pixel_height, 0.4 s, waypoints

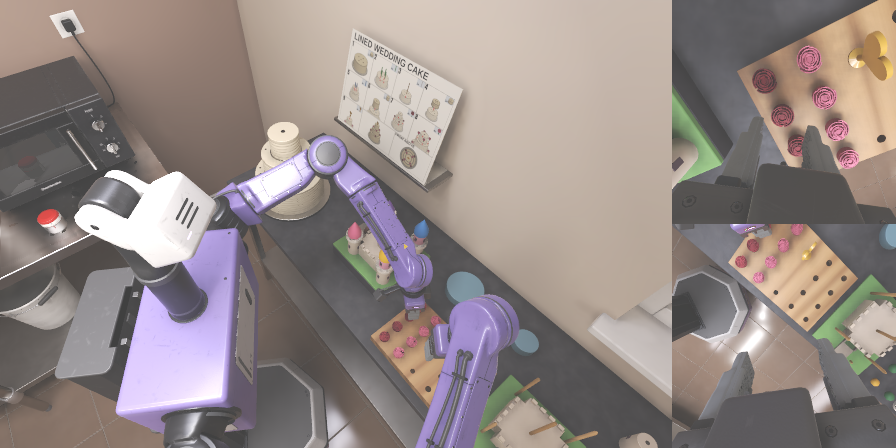R 207 722 240, 1 99 14, 100 -1 -1, 67. L 197 968 449, 13 99 1, 4 0 -100, 41. Base. Camera 1073, -1 79 61, 100 2 0

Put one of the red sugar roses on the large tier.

R448352351 L408315048499500499500
